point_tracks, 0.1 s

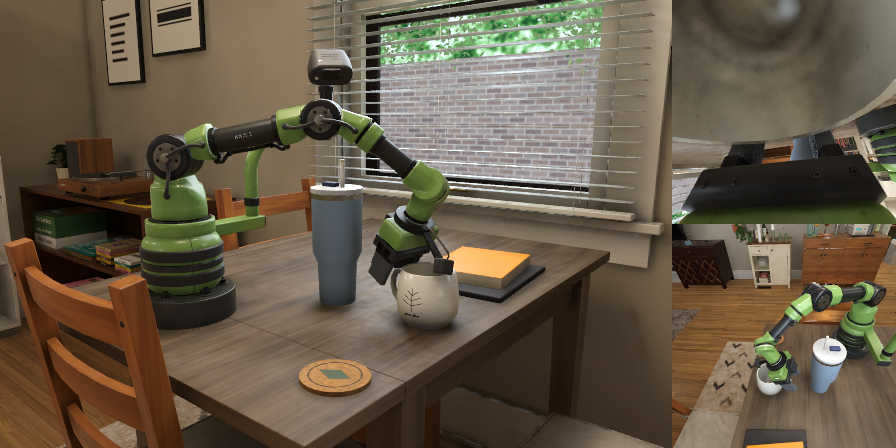R 98 82 983, -30 80 52, -76 13 -64, 52. Camera 340, -1 -98 -19
0: (415.7, 214.7, 0.921)
1: (403.7, 265.6, 1.006)
2: (375.7, 272.9, 0.960)

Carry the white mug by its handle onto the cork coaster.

0: (413.9, 218.3, 0.926)
1: (402.2, 268.7, 1.011)
2: (374.3, 276.1, 0.965)
